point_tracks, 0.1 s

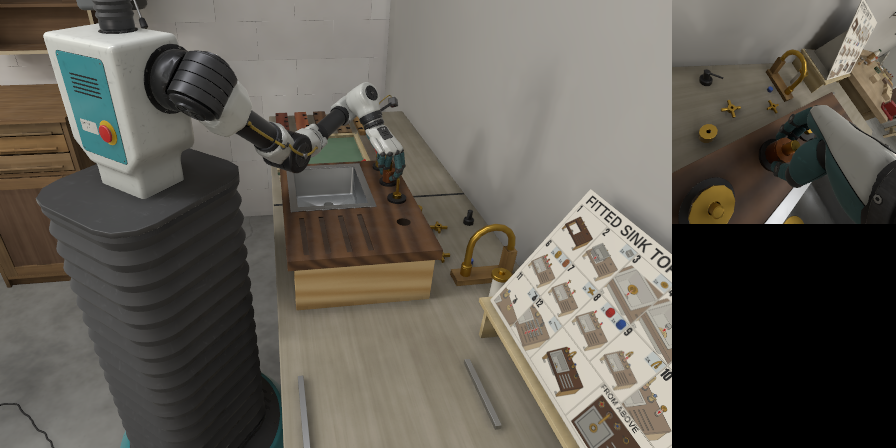R 153 -147 1362, 0 84 54, 62 42 -66, 28, tips 13 24 124, 24 68 125, 5 67 125, -10 43 55, -22 42 50. Base. Camera 786, 1 -84 -54
0: (390.8, 132.5, 1.297)
1: (382.4, 169.1, 1.378)
2: (394.1, 174.9, 1.346)
3: (0.013, 0.024, 0.124)
4: (0.024, 0.068, 0.125)
5: (0.005, 0.067, 0.125)
6: (-0.010, 0.043, 0.055)
7: (-0.022, 0.042, 0.050)
base: (0.000, 0.000, 0.000)

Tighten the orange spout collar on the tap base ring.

0: (390.9, 132.5, 1.297)
1: (380.8, 169.3, 1.377)
2: (395.9, 174.8, 1.347)
3: (0.013, 0.021, 0.124)
4: (0.024, 0.072, 0.125)
5: (0.004, 0.071, 0.125)
6: (-0.010, 0.044, 0.055)
